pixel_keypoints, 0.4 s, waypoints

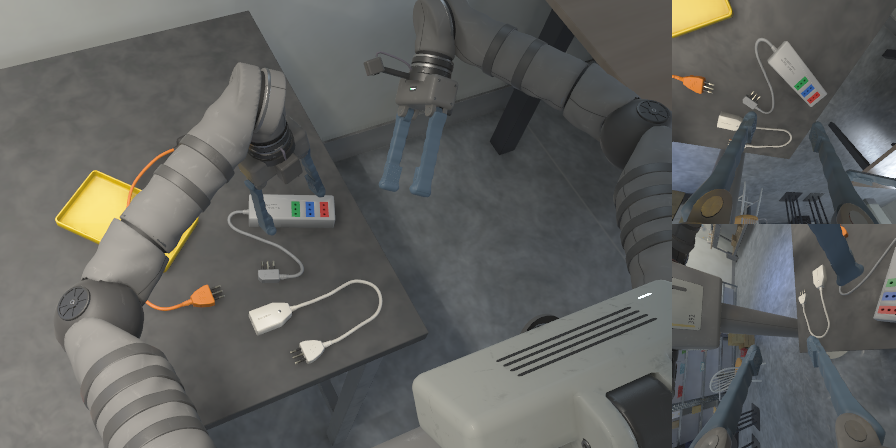R 105 -62 1118, -22 97 3, -46 -13 88, 72. L -70 -30 1155, 14 52 84, 76 -60 25, 84. Camera 1110, 11 -52 -85

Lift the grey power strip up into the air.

R597328536576427521559433528 L450392570473415573466494554
